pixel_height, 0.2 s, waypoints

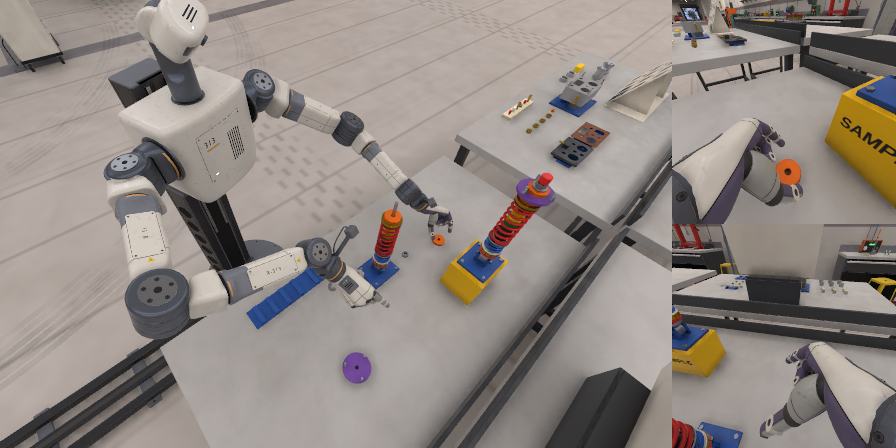R 121 775 366, 47 82 32, 56 0 -83, 66, tips 15 -8 124, 15 101 125, 6 44 74, -10 40 66, -21 39 59. L 421 938 673, 25 82 -51, -90 0 -44, 41, tips 15 -8 125, 15 -85 125, 7 -44 74, -10 -40 66, -21 -39 60. Base. Camera 987, 2 80 60, 100 -3 0

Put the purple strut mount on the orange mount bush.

R367313166500502500499t500500500i500500501m500500499l499500499 L440232049500500500501t500500500i500500500m500500500l500500500 B500500500
